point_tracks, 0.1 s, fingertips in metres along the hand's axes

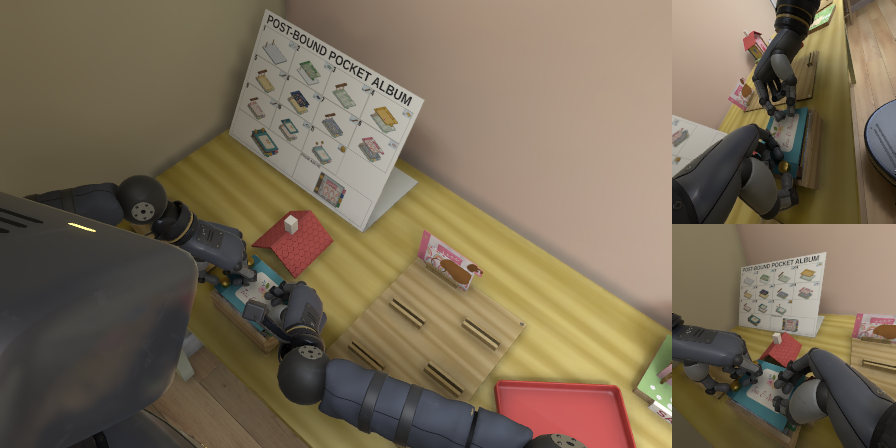R -109 132 905, -60 11 79, 54 -68 50, 8, tips 15 35 124, 23 58 126, 6 58 125, -10 40 66, -21 39 60. L -188 103 951, -3 60 80, -100 -9 3, 11, tips 18 -28 107, 17 -66 108, 6 -44 73, -10 -39 63, -21 -39 58. Base. Camera 896, 2 -60 -80
0: (310.3, 304.1, 0.810)
1: (263.6, 309.9, 0.898)
2: (273.8, 297.0, 0.912)
3 thumb: (0.015, 0.035, 0.124)
4 index: (0.023, 0.058, 0.126)
5 middle: (0.006, 0.058, 0.125)
6 ring: (-0.010, 0.040, 0.066)
7 little: (-0.021, 0.039, 0.060)
10: (216.0, 242.7, 0.855)
11: (216.9, 281.6, 0.952)
12: (234.8, 283.2, 0.951)
13 thumb: (0.018, -0.028, 0.107)
14 index: (0.017, -0.066, 0.108)
15 middle: (0.006, -0.044, 0.073)
16 ring: (-0.010, -0.039, 0.063)
17 little: (-0.021, -0.039, 0.058)
base: (0.000, 0.000, 0.000)

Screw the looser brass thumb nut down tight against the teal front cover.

0: (310.4, 305.3, 0.814)
1: (263.3, 311.8, 0.901)
2: (274.4, 298.0, 0.916)
4 index: (0.023, 0.058, 0.125)
5 middle: (0.006, 0.062, 0.127)
6 ring: (-0.010, 0.040, 0.067)
10: (215.9, 242.6, 0.856)
11: (216.8, 284.8, 0.948)
12: (234.8, 280.4, 0.954)
15 middle: (0.006, -0.044, 0.074)
16 ring: (-0.010, -0.039, 0.064)
17 little: (-0.022, -0.040, 0.059)
